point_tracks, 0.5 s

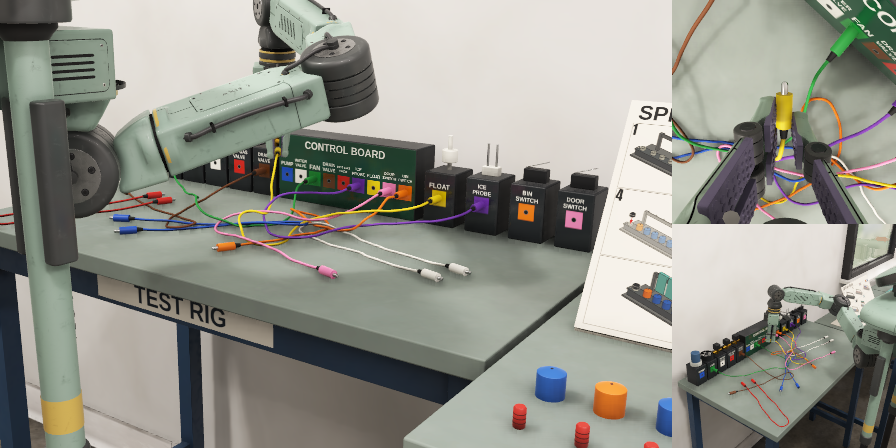R -104 -139 1524, -2 94 33, 100 0 6, 11. Base. Camera 394, 1 -96 -26
0: (276.5, 78.7, 1.484)
1: (268.0, 145.6, 1.523)
2: (285.5, 145.7, 1.525)
base: (0.000, 0.000, 0.000)

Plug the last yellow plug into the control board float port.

0: (321.8, 88.8, 1.448)
1: (317.8, 156.9, 1.490)
2: (328.5, 157.7, 1.483)
